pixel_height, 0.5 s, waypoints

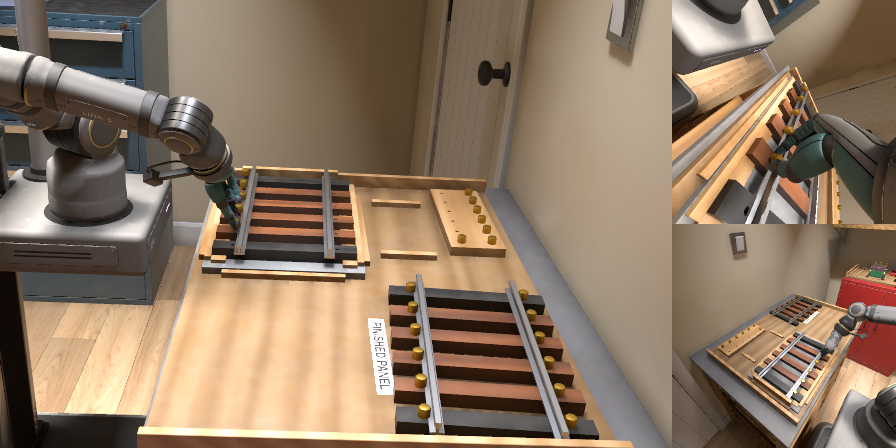R -131 512 1125, 31 95 -3, 7 0 100, 1, tips 11 30 104, 14 50 105, 5 38 53. Base. Camera 578, 2 41 91, 100 -6 0

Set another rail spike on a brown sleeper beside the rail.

R234219065500500500502t500498500i501503500m500499501 B500500500
